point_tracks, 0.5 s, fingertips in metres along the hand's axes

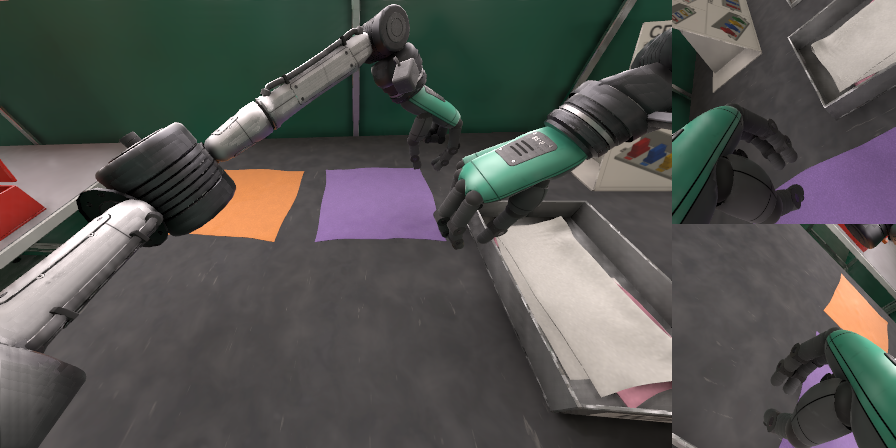R 183 16 303, 6 69 72, -100 4 4, 21, tips 15 29 125, 23 65 125, 6 65 126, -10 40 66, -22 39 59. L 179 -121 439, 7 69 72, -100 4 5, 21, tips 15 -29 124, 23 -65 125, 6 -65 125, -10 -40 66, -22 -39 59. Base. Head 12 28. Camera 338, -6 -69 -72
0: (516.7, 153.9, 0.217)
1: (486.1, 234.3, 0.302)
2: (454.7, 235.5, 0.304)
3 thumb: (0.015, 0.029, 0.125)
4 index: (0.023, 0.065, 0.125)
5 middle: (0.006, 0.065, 0.126)
6 ring: (-0.010, 0.040, 0.066)
7 little: (-0.022, 0.039, 0.059)
10: (443.8, 93.5, 0.353)
11: (415.9, 161.9, 0.440)
12: (437.3, 160.8, 0.438)
13 thumb: (0.015, -0.029, 0.124)
14 index: (0.023, -0.065, 0.125)
15 middle: (0.006, -0.065, 0.125)
16 ring: (-0.010, -0.040, 0.066)
17 little: (-0.022, -0.039, 0.059)
base: (0.000, 0.000, 0.000)
head: (0.210, 0.488)

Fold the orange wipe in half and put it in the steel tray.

0: (518.1, 154.0, 0.216)
1: (487.1, 234.6, 0.301)
2: (455.3, 235.8, 0.303)
4 index: (0.024, 0.065, 0.125)
7 little: (-0.021, 0.040, 0.059)
10: (444.5, 93.2, 0.352)
11: (416.4, 161.9, 0.439)
12: (437.7, 160.7, 0.437)
14 index: (0.023, -0.065, 0.126)
17 little: (-0.021, -0.040, 0.058)
base: (0.032, 0.080, 0.037)
